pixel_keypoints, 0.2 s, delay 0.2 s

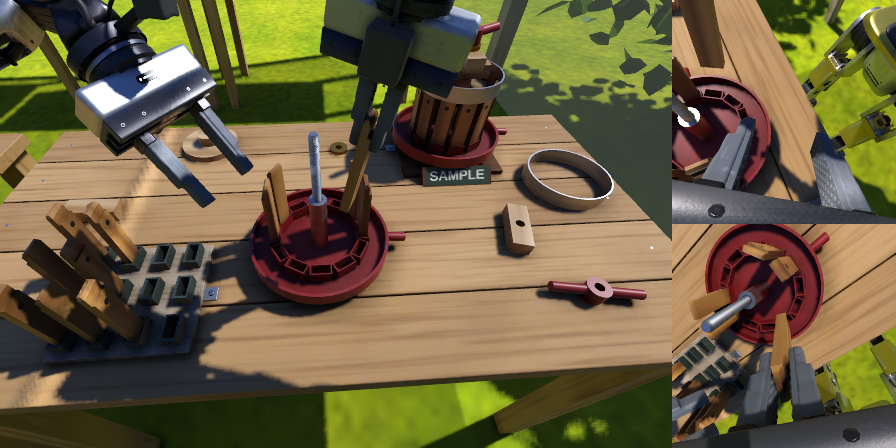R 33 -92 329, -16 60 79, 91 39 -11, 11. L -121 -48 337, 59 74 33, -52 66 -55, 48. Base. Head -3 49. Camera 466, 0 -65 -76

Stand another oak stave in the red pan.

R548135554525333531543341525 L282278531331463548384414533 B500500500 E499500
